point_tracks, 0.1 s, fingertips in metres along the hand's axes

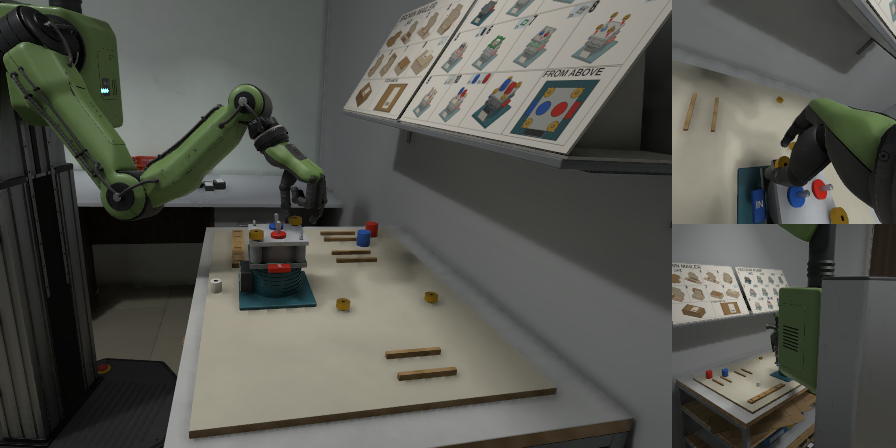R -64 -17 792, -7 95 31, 94 16 -29, 21, tips 12 20 125, 15 69 125, 6 43 74, -10 40 66. Base. Camera 1193, 7 -95 -30
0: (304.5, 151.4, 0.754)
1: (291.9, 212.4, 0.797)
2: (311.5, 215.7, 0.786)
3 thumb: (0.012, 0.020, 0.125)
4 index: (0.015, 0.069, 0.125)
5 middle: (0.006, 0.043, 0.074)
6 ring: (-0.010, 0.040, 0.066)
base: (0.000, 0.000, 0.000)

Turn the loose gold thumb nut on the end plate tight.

0: (294.0, 150.6, 0.764)
1: (283.3, 211.0, 0.807)
2: (299.9, 213.8, 0.797)
3 thumb: (0.018, 0.026, 0.124)
base: (0.000, 0.000, 0.001)
